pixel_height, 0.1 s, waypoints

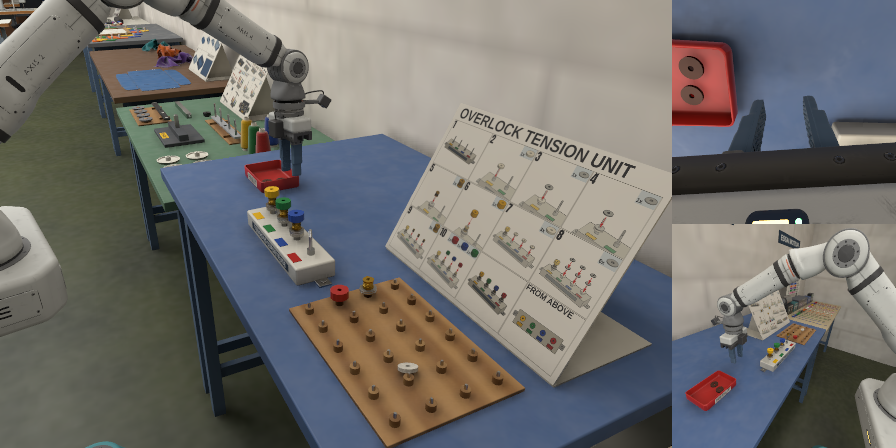R -105 419 1144, -1 100 -6, 57 -4 -82, 37. Camera 497, 0 44 90, 100 1 0

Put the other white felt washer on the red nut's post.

R300176086494487500500
